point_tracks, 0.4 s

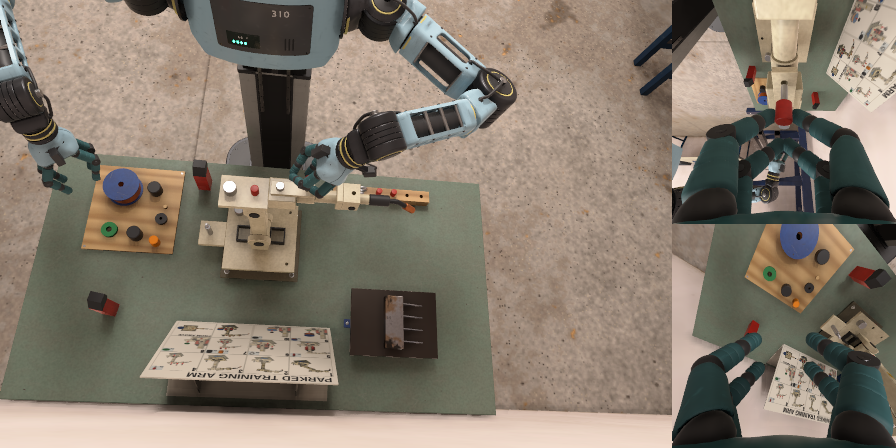R -557 -102 1008, 3 53 85, 84 -48 26, 45, tips 19 -31 131, 19 30 131, -19 30 131, -19 -30 131. L -67 -94 929, -65 23 72, -4 94 -33, 11, tips 18 13 130, 19 -14 130, -19 -6 130, -19 5 130. Base. Camera 1325, 11 -33 -94
0: (46.5, 137.8, 0.906)
1: (62.7, 182.5, 0.999)
2: (92.3, 168.9, 1.016)
3: (0.019, -0.031, 0.131)
4: (0.019, 0.030, 0.131)
5: (-0.019, 0.030, 0.131)
6: (-0.019, -0.030, 0.131)
10: (341.1, 156.0, 0.843)
11: (300.7, 183.1, 0.924)
12: (301.7, 168.8, 0.934)
13: (0.018, 0.013, 0.130)
14: (0.019, -0.014, 0.130)
15: (-0.019, -0.006, 0.130)
16: (-0.019, 0.005, 0.130)
base: (0.000, 0.000, 0.000)

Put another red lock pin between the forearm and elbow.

0: (46.5, 137.8, 0.906)
1: (62.6, 182.4, 0.999)
2: (92.2, 168.9, 1.016)
3: (0.019, -0.030, 0.131)
4: (0.019, 0.031, 0.131)
5: (-0.019, 0.031, 0.131)
6: (-0.019, -0.031, 0.131)
10: (339.8, 158.6, 0.849)
11: (300.0, 182.3, 0.933)
12: (300.7, 173.2, 0.940)
13: (0.018, 0.000, 0.125)
14: (0.019, 0.006, 0.120)
15: (-0.019, 0.014, 0.119)
16: (-0.019, -0.015, 0.119)
